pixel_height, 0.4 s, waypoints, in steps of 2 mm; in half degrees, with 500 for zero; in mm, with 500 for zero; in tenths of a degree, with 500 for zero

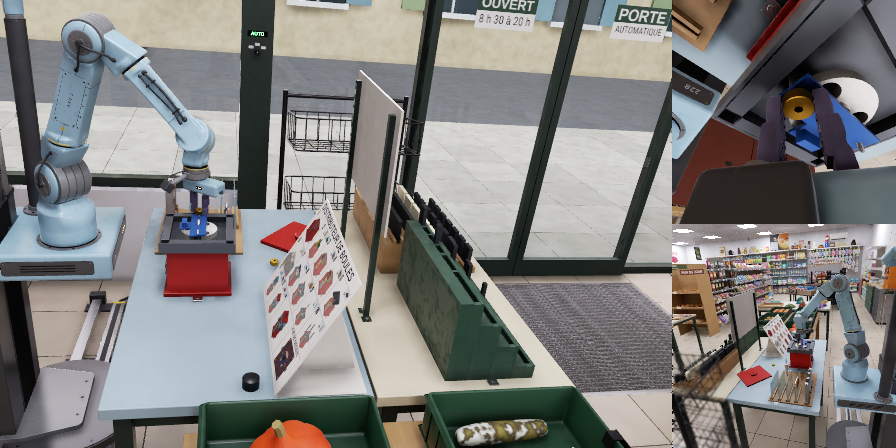R -312 640 1422, 0 100 0, 91 0 -42, 22. Base. Camera 1625, 4 42 91, 100 -9 0

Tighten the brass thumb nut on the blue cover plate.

R198206492500597500478 B500500500
